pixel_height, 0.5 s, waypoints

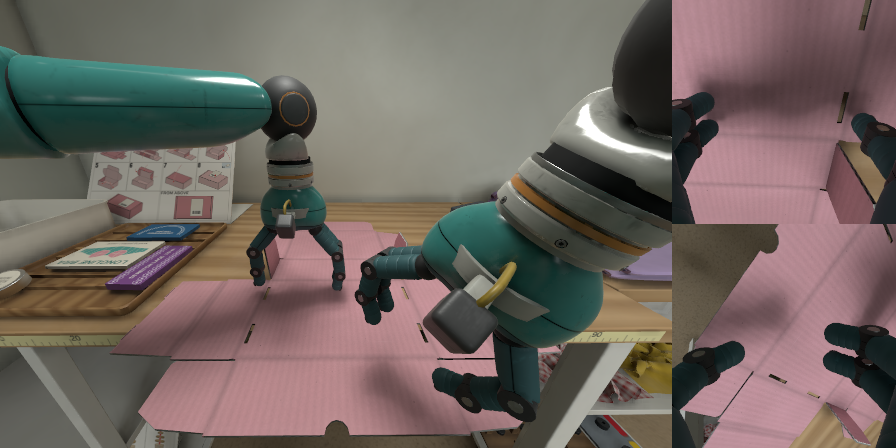R 66 180 152, -31 91 29, -63 -42 65, 57, tips 0 -38 136, 12 36 137, -12 37 137. L -59 210 297, 0 100 0, -100 0 -1, 105, tips 0 62 145, 12 -60 147, -12 -60 147. Base. Head 0 22. Camera 242, 0 37 93, 100 0 0

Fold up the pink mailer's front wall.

R408415001498528497499t500500500i500500500m500500500 L298277031500500500501t500499500i500499500m500500500 E501500
